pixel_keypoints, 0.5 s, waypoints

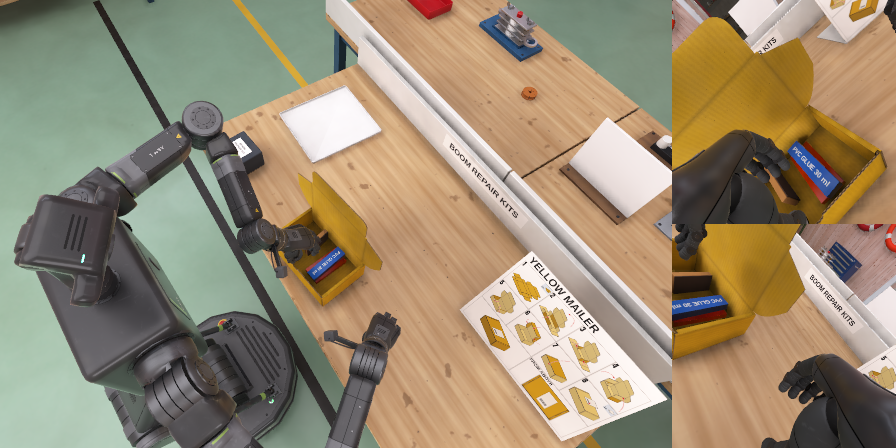R 98 292 1117, -4 44 90, 47 -79 40, 54, tips 15 13 124, 21 81 125, 4 82 126, -13 82 122, -27 84 109. L -94 90 1207, -2 46 89, -89 39 -22, 47, tips 15 -16 125, 21 -78 126, 4 -78 126, -13 -78 122, -28 -80 109. Base. Camera 2060, 1 -46 -89

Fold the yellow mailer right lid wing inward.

R541649500529685499543643501t500500500i500501500m500500500r500500500l500501500 L464519500454554499478537501t500500500i500500500m500501500r500500500l500501500 B510471538
